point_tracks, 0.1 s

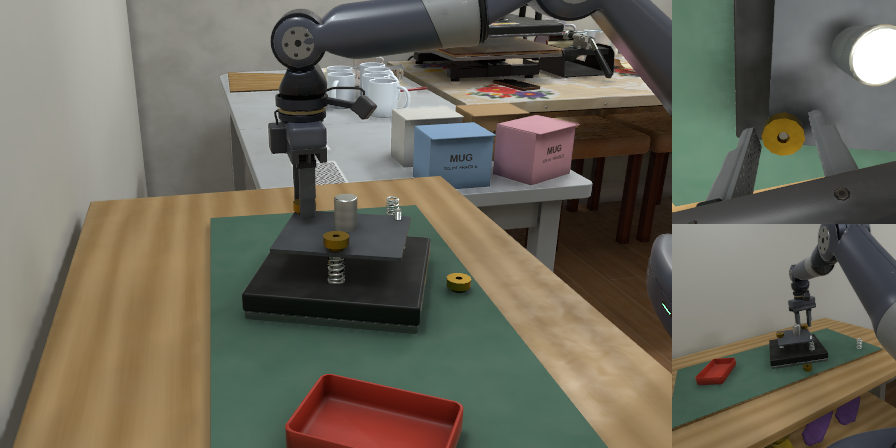R -44 -30 982, 1 93 38, 19 37 -91, 44. Base. Camera 444, 0 -93 -37
0: (301.0, 117.3, 0.936)
1: (300.0, 193.9, 1.010)
2: (306.9, 209.5, 0.953)
base: (0.000, 0.000, 0.000)

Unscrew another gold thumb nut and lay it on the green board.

0: (301.6, 117.2, 0.937)
1: (302.6, 198.4, 0.993)
2: (305.2, 204.1, 0.971)
